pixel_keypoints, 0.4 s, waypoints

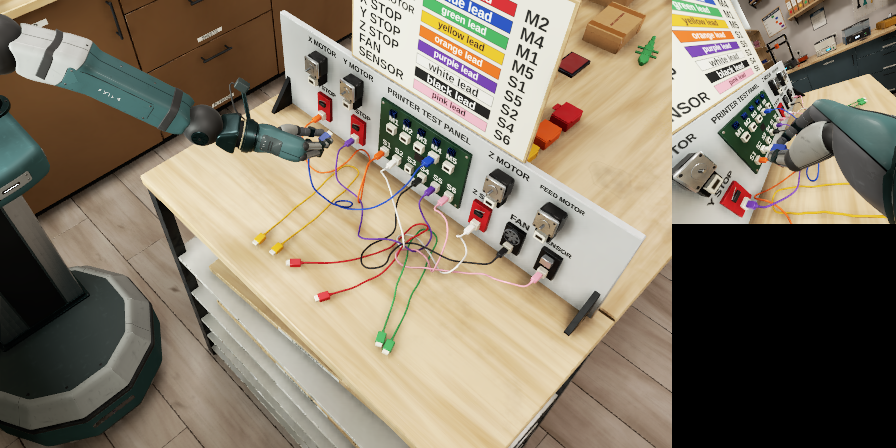R -27 -172 1203, 71 -21 67, 64 61 -48, 4, tips 18 33 125, 16 60 126, 7 44 65. Base. Camera 1009, -1 -62 -78

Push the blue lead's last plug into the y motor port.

R440382500483368499489374501t500507499i501493498m500500500 B422500501
